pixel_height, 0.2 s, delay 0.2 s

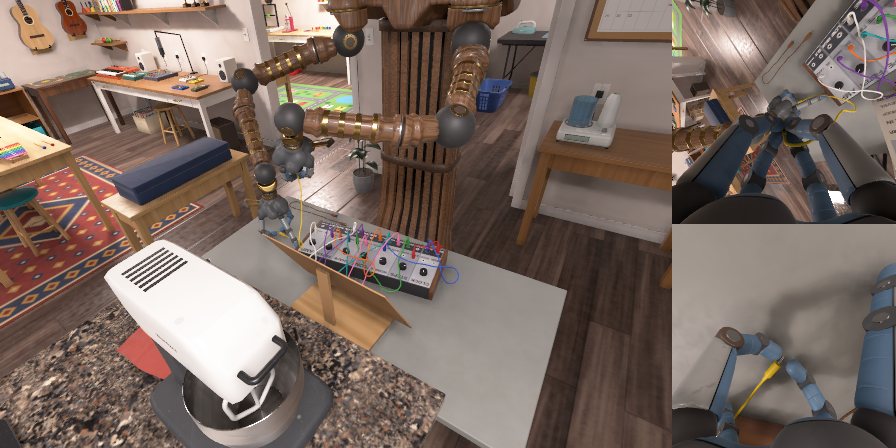R -319 876 1158, 0 100 0, 77 0 64, 16, tips 0 -18 163, 143 0 160, 0 18 163, -144 0 160. L -178 528 1018, -13 82 56, 82 40 -41, 5, tips 0 13 179, 13 0 178, 0 -12 179, -12 0 179. Base. Camera 879, -5 59 80, 100 9 0

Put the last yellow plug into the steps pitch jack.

R279233002500500500499t500500500i502500498m500500500r498500498 L295172351500500500495t498477485i472502480m498533476r534501476 B500500500
